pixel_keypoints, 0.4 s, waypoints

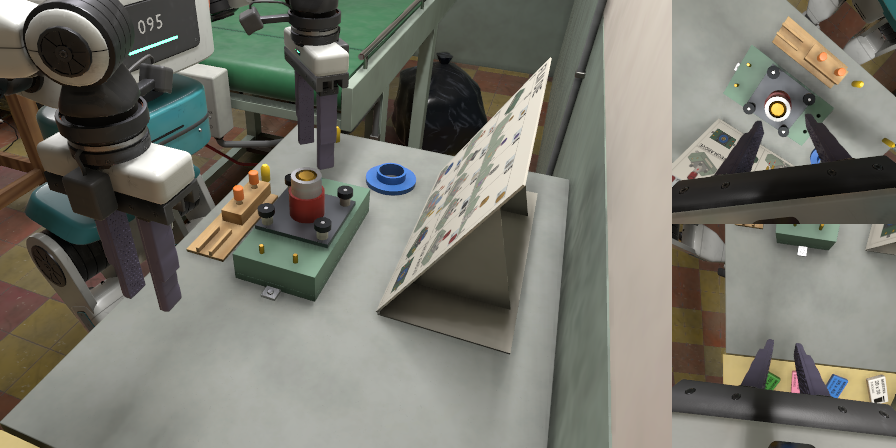R -191 67 548, -2 79 61, 92 25 -30, 35. L -32 -117 815, -2 80 60, -39 -56 73, 71. Base. Camera 577, 2 -79 -61

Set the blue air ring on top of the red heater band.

R289452501 L536285654521364636544400647
